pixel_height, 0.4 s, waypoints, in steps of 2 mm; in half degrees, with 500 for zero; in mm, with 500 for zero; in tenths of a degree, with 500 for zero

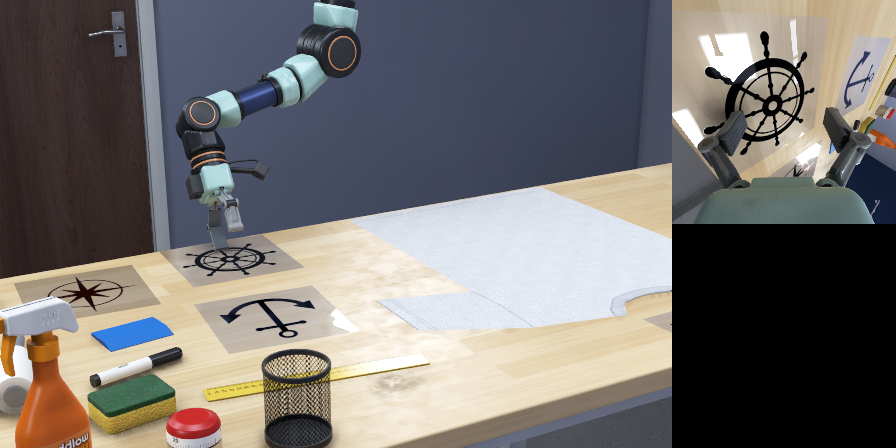R -199 610 1769, 25 81 -53, 34 -58 -74, 96. Base. Camera 1503, -1 31 95, 100 2 0

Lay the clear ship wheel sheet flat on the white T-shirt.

R209220449487497493501 B500500500
